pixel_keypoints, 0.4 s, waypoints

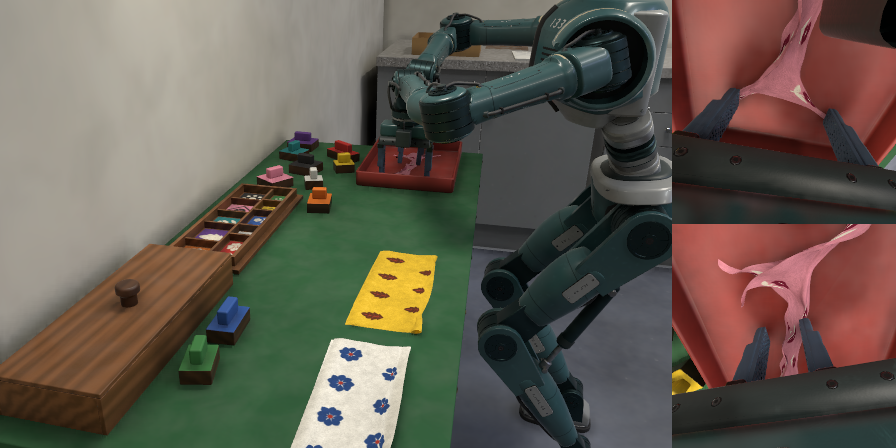R 181 -161 1556, -9 91 40, 99 12 -7, 34. L 156 -114 1451, 0 92 40, 96 11 -24, 93. Base. Camera 490, 0 -92 -40

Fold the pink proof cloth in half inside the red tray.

R571340508552409508577413508 L567364505592441504541436505 B500500500
